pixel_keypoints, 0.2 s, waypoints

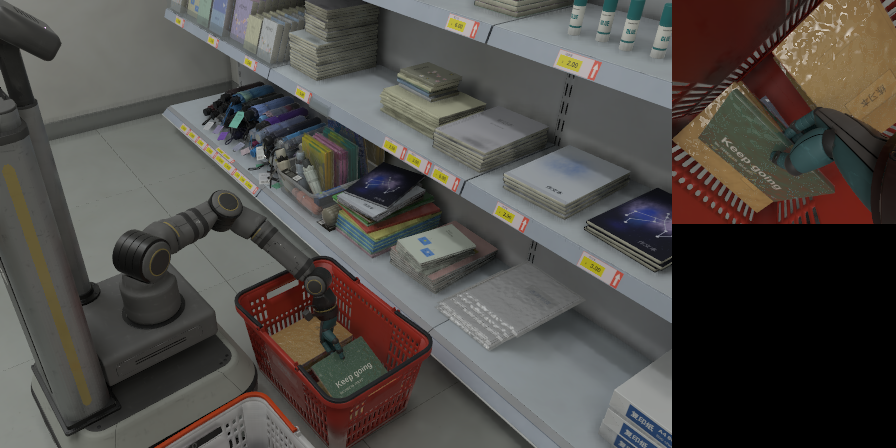R 13 358 1657, 55 79 -28, -32 50 80, 5, tips 13 33 103, 17 50 105, 3 51 104. Base. Camera 1378, 0 -83 -56

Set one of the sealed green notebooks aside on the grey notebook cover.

R480623484505677485503681481t502515493i499488496m500497499 B500500500
